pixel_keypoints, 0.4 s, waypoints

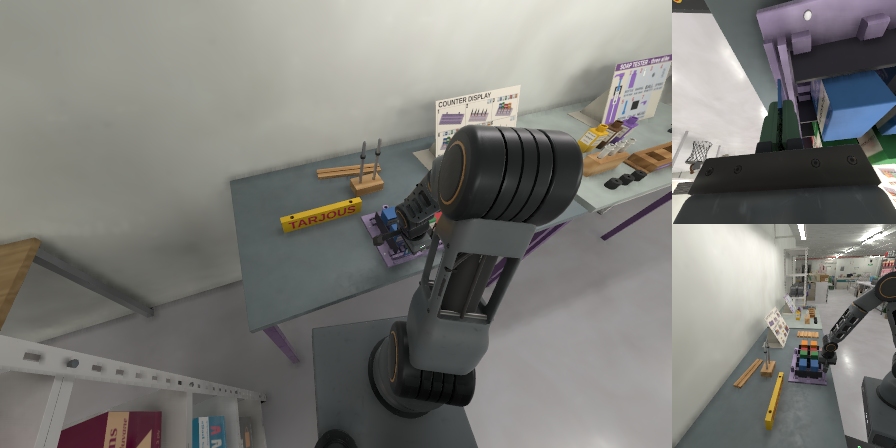R 236 68 741, 24 51 82, -34 -75 57, 3. Base. Camera 709, 0 -61 -79

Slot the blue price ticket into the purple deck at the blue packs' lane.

R576503506576535508573529501 B500500500
